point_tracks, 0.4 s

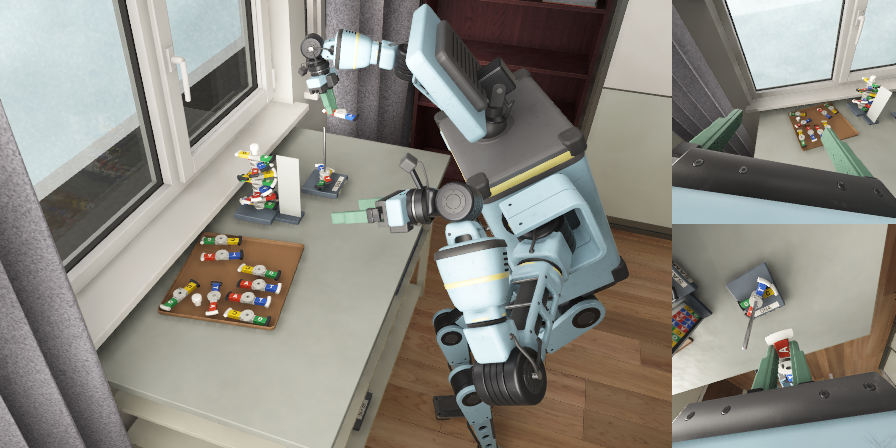R -13 -374 1928, 29 85 44, 50 -52 69, 17. L 31 -25 1127, -88 6 47, 45 -23 87, 110. Base. Camera 1140, 0 -79 -61
0: (319.9, 72.6, 1.876)
1: (328.1, 110.3, 1.916)
2: (333.8, 105.9, 1.941)
10: (410.8, 205.3, 1.071)
11: (365.2, 202.9, 1.183)
12: (336.3, 217.4, 1.071)
base: (0.000, 0.000, 0.000)

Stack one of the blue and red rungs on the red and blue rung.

0: (317.5, 72.3, 1.878)
1: (326.0, 109.4, 1.921)
2: (329.7, 107.2, 1.934)
10: (410.9, 205.4, 1.071)
11: (365.2, 202.9, 1.183)
12: (336.4, 217.4, 1.071)
